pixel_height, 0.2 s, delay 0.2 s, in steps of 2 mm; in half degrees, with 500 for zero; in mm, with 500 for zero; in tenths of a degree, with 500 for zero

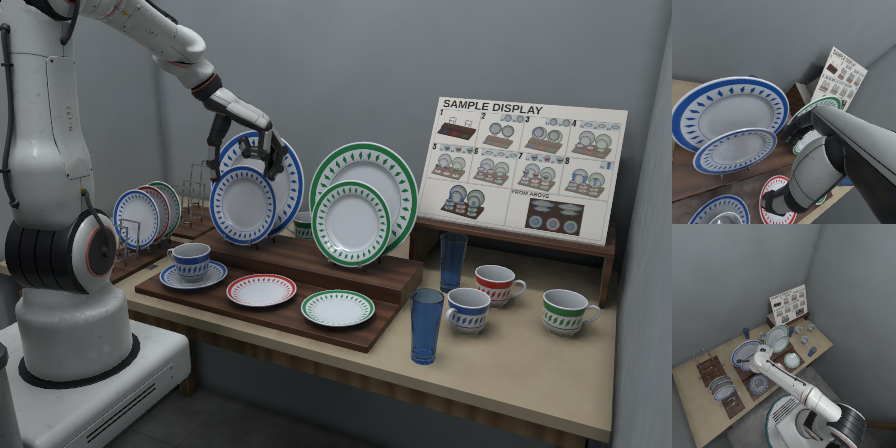R -201 351 1252, -5 100 -1, 92 5 39, 100, tips 21 6 177, 34 126 178, 9 127 178, -14 57 94, -31 55 85. Base. Camera 1367, 0 35 94, 100 -1 0

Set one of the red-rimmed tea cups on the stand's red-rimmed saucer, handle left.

R279146532498513502501t500500500i500499500m500500500l500500500
